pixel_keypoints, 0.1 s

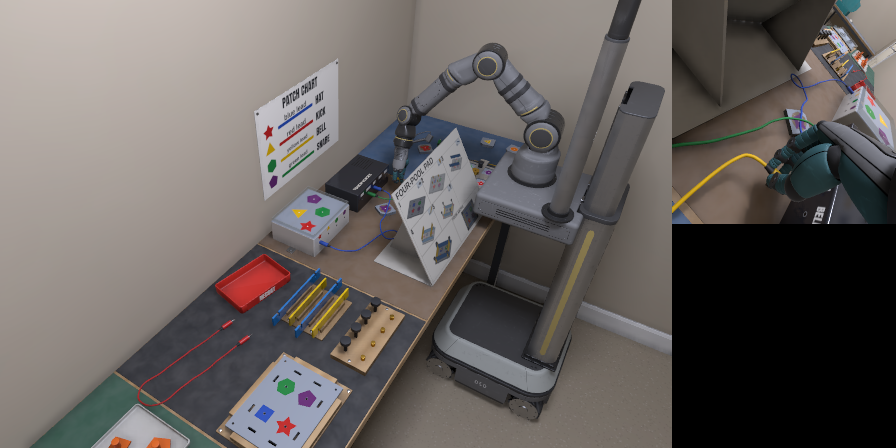R 222 -154 1802, 10 64 76, -45 71 -54, 4, tips 13 29 104, 20 45 106, 4 47 105. Base. Camera 1093, -1 -77 -64

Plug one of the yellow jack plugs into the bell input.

R556394505561429503559433506t503522490i497488495m500490495
